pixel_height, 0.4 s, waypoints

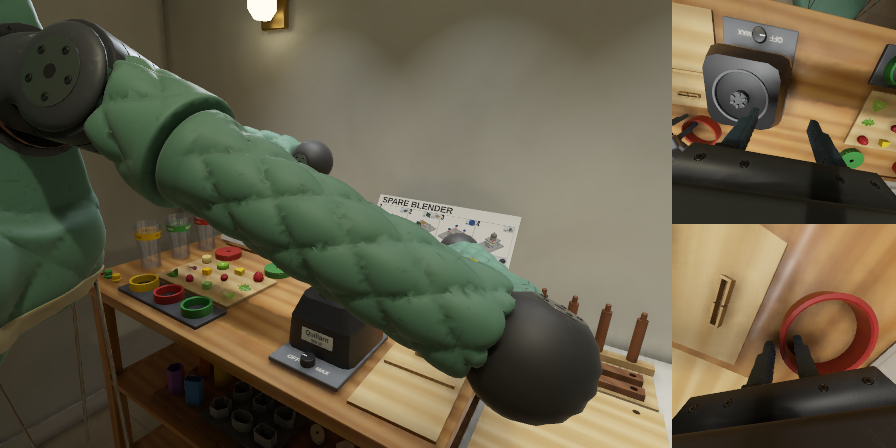R 279 501 800, 0 100 0, -17 0 99, 26. L -44 316 824, 1 100 0, -80 1 59, 68. Base. Camera 524, 1 28 96, 100 -3 0

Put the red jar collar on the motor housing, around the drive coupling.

R446335023500500500474 L279243209500500500514 B500500500
